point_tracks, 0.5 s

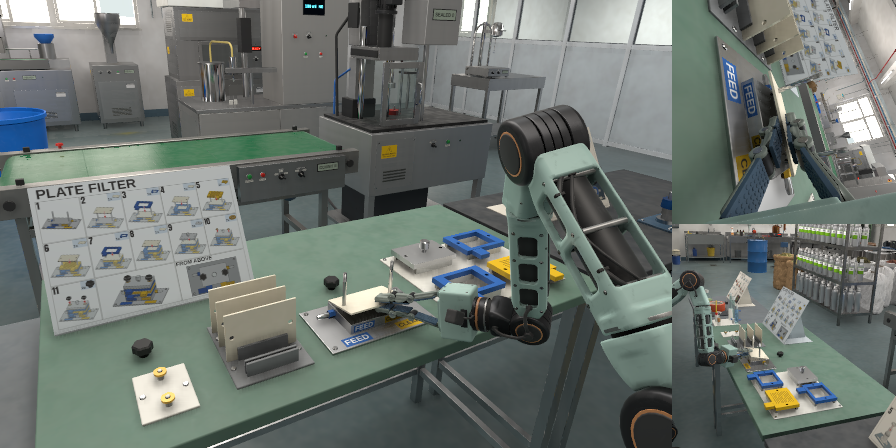R 103 164 974, -87 -2 49, -8 -98 -19, 9. Base. Camera 577, 2 -92 -39
0: (441.8, 308.7, 0.915)
1: (385.4, 308.8, 0.977)
2: (384.5, 295.7, 0.971)
base: (0.000, 0.000, 0.000)

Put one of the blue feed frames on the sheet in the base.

0: (447.7, 312.8, 0.901)
1: (390.1, 313.6, 0.964)
2: (389.1, 298.4, 0.957)
